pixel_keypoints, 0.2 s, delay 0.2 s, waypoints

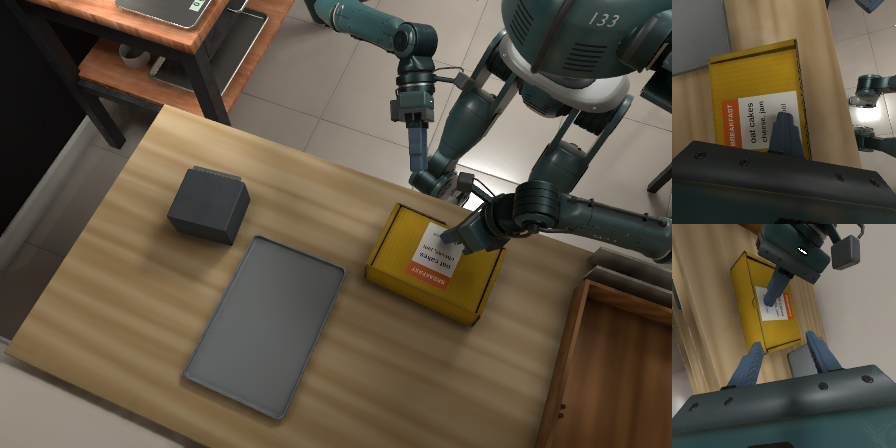R 147 -106 978, 5 99 13, -28 14 -95, 60. L 204 22 1001, -44 24 86, 69 -52 50, 0. Base. Camera 1014, -2 -41 -91

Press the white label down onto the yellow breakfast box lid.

R578307499583409499577411499 L657493496615513497609521497 B500500500
